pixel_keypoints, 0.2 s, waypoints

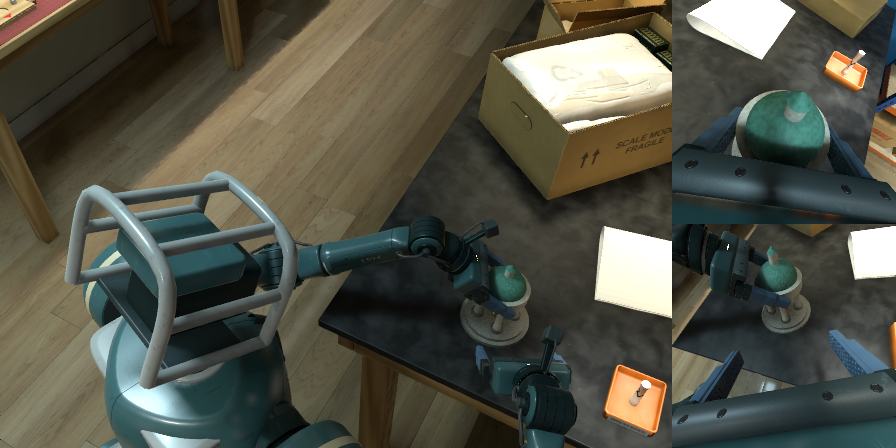R 306 223 1143, 5 -17 98, 100 5 -4, 110. L 325 127 1288, 77 50 39, -11 71 -70, 98. Base. Camera 1141, 0 -67 -75

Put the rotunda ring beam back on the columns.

R694736500 L624555503668633505665568500 B500500500
